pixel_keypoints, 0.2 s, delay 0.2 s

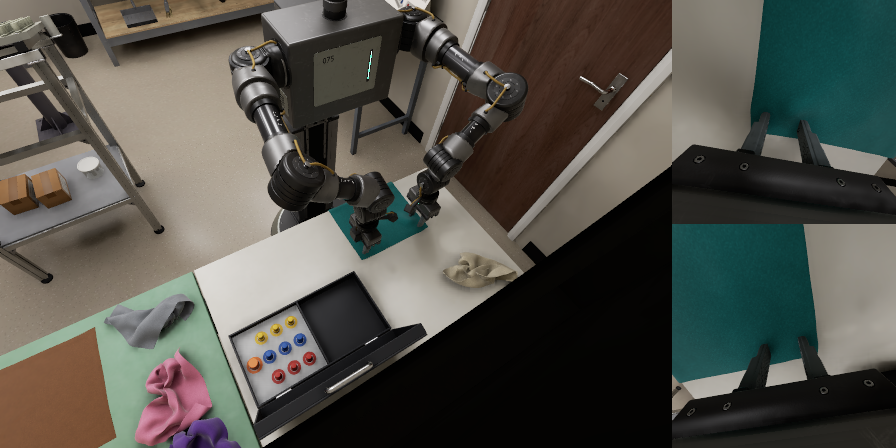R 84 68 1132, -4 55 84, 49 74 -46, 39. L 279 -19 1200, -5 54 84, -49 -74 46, 39. Base. Camera 1835, 5 -54 -84

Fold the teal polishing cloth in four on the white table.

R537518481527536483537557483 L597475483581494486593517482 B500500500
